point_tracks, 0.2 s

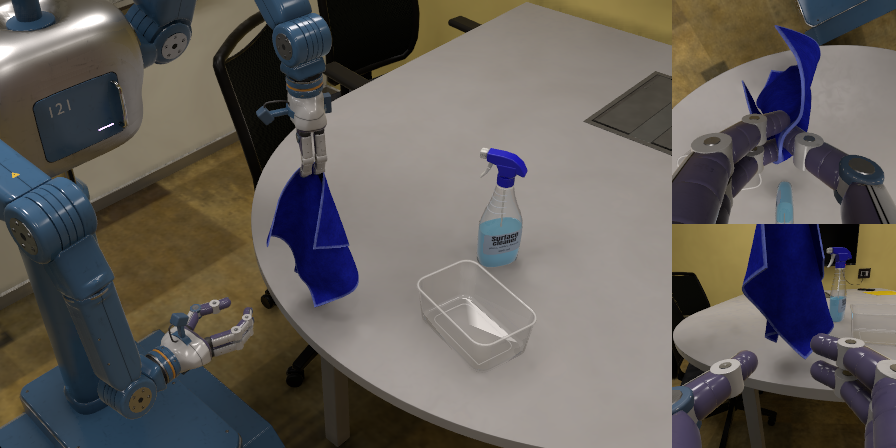R -179 155 1432, 66 -47 59, 75 38 -54, 40, tips 0 -29 145, 12 28 147, -12 28 147. L -45 -100 1409, 3 80 60, -29 -57 77, 0, tips 0 5 145, 12 -4 147, -12 -5 146. Camera 1109, -3 -80 -61
0: (181.3, 349.4, 1.362)
1: (222.1, 303.6, 1.448)
2: (245.4, 318.3, 1.416)
3: (0.000, -0.029, 0.145)
4: (0.012, 0.028, 0.147)
5: (-0.012, 0.028, 0.147)
10: (305.0, 104.0, 1.336)
11: (307.3, 162.3, 1.417)
12: (310.3, 168.3, 1.401)
13: (0.000, 0.005, 0.145)
14: (0.012, -0.004, 0.147)
15: (-0.012, -0.005, 0.146)

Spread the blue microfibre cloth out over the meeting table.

0: (181.3, 349.5, 1.362)
1: (222.1, 303.6, 1.448)
2: (245.4, 318.4, 1.416)
4: (0.012, 0.028, 0.146)
10: (305.1, 112.6, 1.346)
11: (307.9, 169.9, 1.427)
12: (309.4, 176.1, 1.411)
13: (0.000, -0.028, 0.121)
14: (0.012, 0.025, 0.129)
15: (-0.012, 0.021, 0.131)
